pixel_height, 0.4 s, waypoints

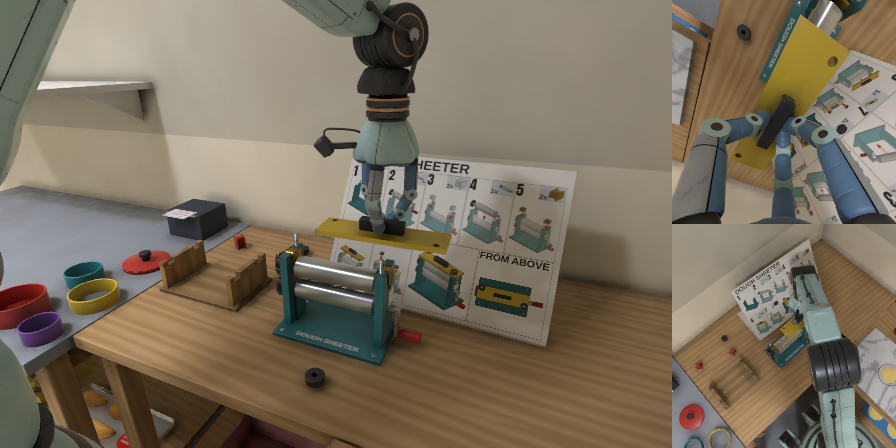R 70 225 552, 0 100 -1, 40 1 92, 8, tips 0 -25 146, 5 1 146, -5 2 146. Base. Camera 448, -1 39 92, 100 2 0

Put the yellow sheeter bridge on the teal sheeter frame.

R343221206499500501507t500515494i480489485m521490485
